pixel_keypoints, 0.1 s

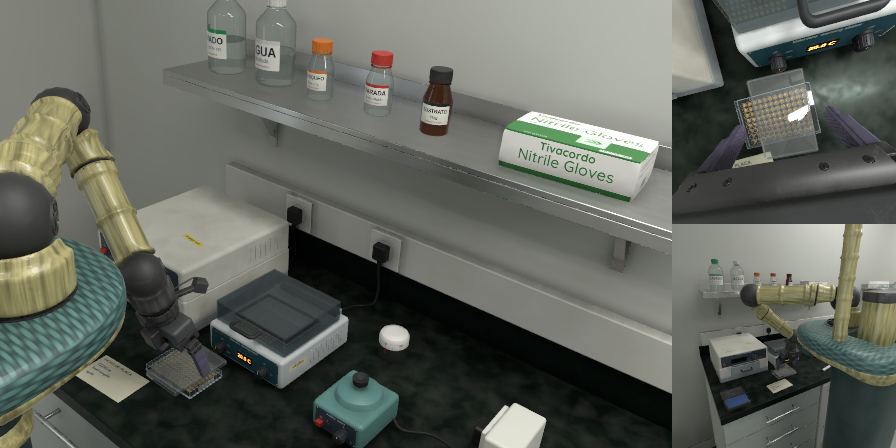R -292 252 1293, 16 74 65, 78 32 -54, 110. Camera 1796, 6 -89 -46

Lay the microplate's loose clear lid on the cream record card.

R331642511328682510372725511
